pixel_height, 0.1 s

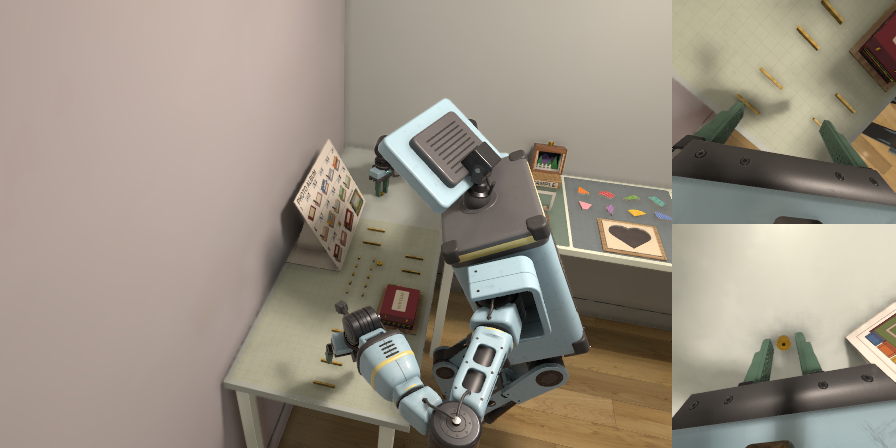R 185 1205 1766, 0 100 0, -72 0 -70, 32. L 37 1109 873, -10 94 34, 97 1 26, 106. Base. Camera 1222, 0 61 79, 100 0 0

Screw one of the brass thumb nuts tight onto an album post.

R381191014 L350353113
